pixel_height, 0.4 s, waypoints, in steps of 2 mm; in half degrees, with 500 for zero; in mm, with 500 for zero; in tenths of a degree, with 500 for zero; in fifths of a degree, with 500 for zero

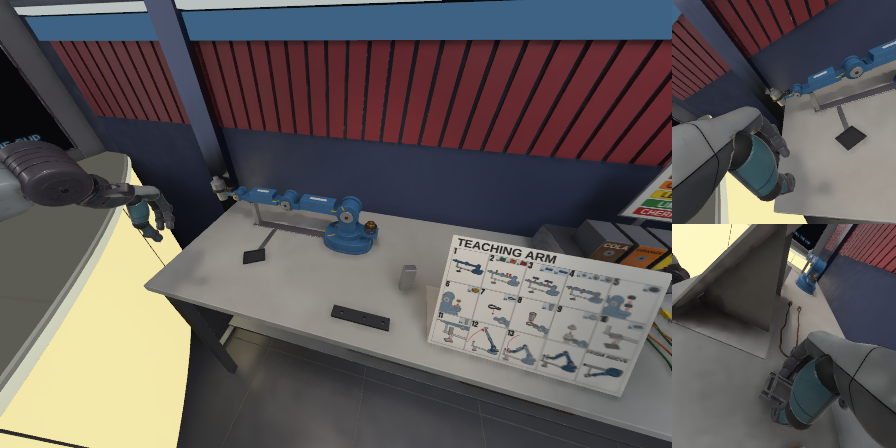R 770 612 359, 0 100 -1, -88 0 47, 45, tips 21 25 153, 30 90 154, 6 90 155. L -472 392 460, 1 100 0, 13 0 -99, 28, tips 21 -34 153, 30 -83 154, 5 -82 154. Base. Head 3 39. Camera 1484, 0 63 78, 100 0 0

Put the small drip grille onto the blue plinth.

R594276499500510500485t501517497i501489497m500494499 L160229546500500500499t500500500i500499500m500499500 B500500500
